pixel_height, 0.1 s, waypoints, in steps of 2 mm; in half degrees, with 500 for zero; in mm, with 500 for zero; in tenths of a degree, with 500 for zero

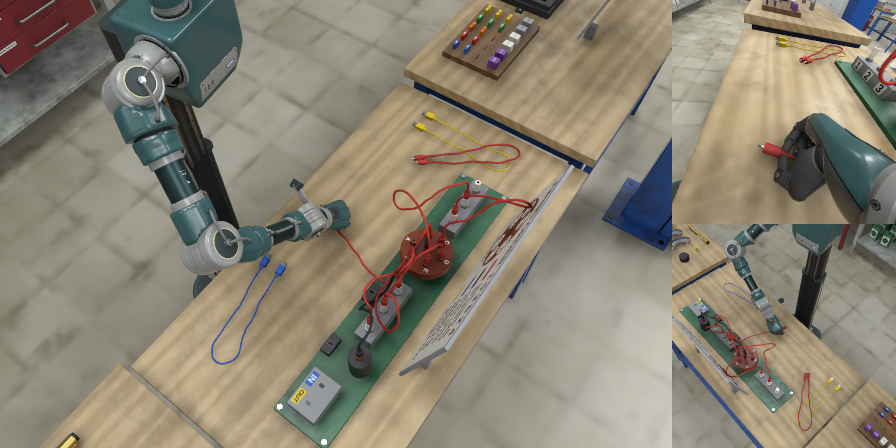R -89 1386 888, -25 91 32, 87 7 48, 0, tips 17 36 105, 19 55 107, 6 43 73, -10 41 64, -21 39 58. Base. Camera 2181, -4 85 53, 100 5 0

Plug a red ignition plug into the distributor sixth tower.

R327216398500500500500t502515491i502486491m500500499r500500499l501500499 B500499500
